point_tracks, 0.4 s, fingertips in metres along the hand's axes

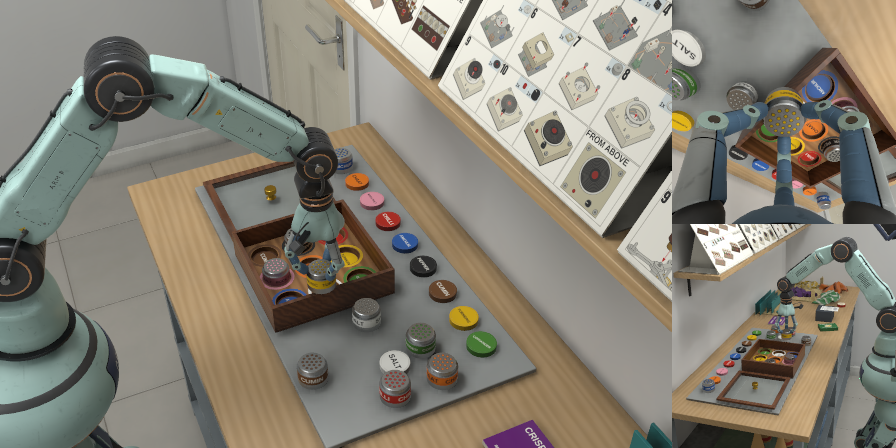R -29 79 1578, 4 78 62, -60 -48 64, 43, tips 0 -29 146, 26 16 146, -26 15 146. Base. Camera 2052, -5 -78 -62
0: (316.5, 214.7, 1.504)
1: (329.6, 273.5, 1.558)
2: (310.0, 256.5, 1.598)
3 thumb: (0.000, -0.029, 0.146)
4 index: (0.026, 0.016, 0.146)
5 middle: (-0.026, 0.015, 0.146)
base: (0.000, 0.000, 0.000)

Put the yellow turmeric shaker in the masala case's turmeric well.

0: (330.4, 185.0, 1.573)
1: (341.0, 240.0, 1.633)
2: (325.1, 228.9, 1.662)
3 thumb: (0.000, -0.014, 0.141)
4 index: (0.007, 0.004, 0.138)
5 middle: (-0.008, 0.004, 0.138)
